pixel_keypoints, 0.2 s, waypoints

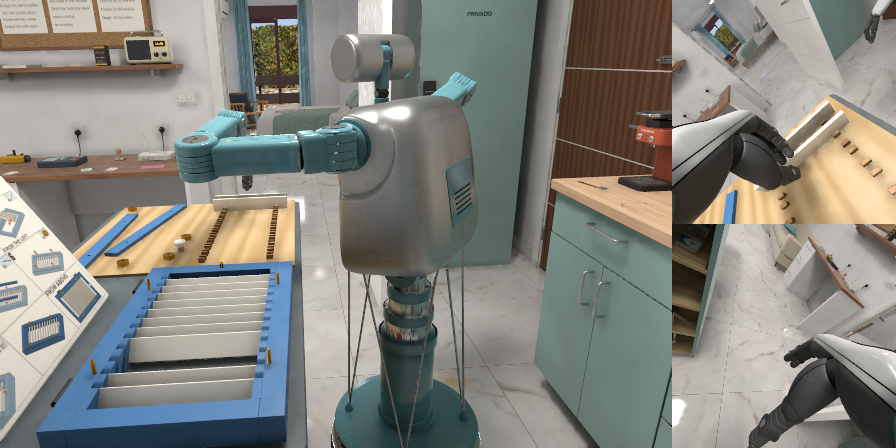R 200 -51 1785, 9 95 29, -84 -8 54, 96, tips 15 -12 123, 21 106 124, 4 106 125. L -270 -120 1455, 3 96 29, 8 29 -95, 13, tips 16 -33 125, 21 -61 125, 5 -61 126. Base. Camera 1340, -2 -94 -33

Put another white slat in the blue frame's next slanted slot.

R550431500566480500538477500 L410386524412446523413440528t500501500i500500500m500500500 B500500500
